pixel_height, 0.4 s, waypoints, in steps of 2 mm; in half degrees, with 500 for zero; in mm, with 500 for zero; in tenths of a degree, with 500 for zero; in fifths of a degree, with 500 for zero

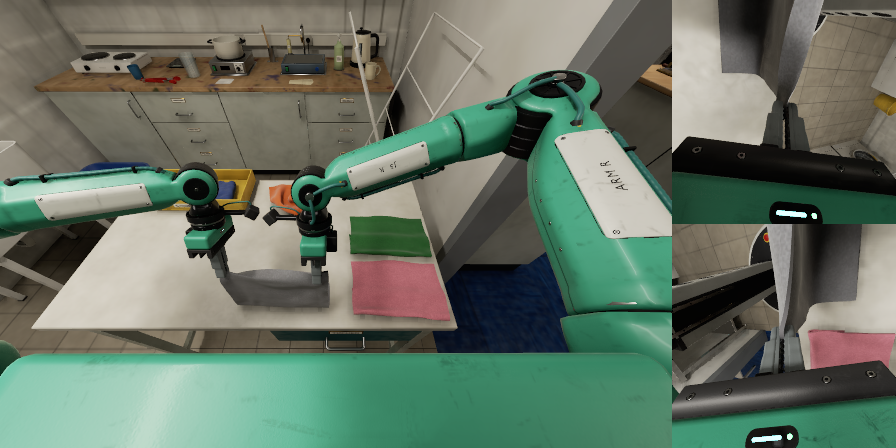R -42 472 219, 0 91 -42, 0 42 91, 3. L -264 478 237, 0 90 -43, -1 -43 -90, 4. Base. Head 0 52. Camera 1517, 0 79 62, 100 0 0

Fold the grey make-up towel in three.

R317288510500500500497 L223281507500500500496 B500500500 E500500
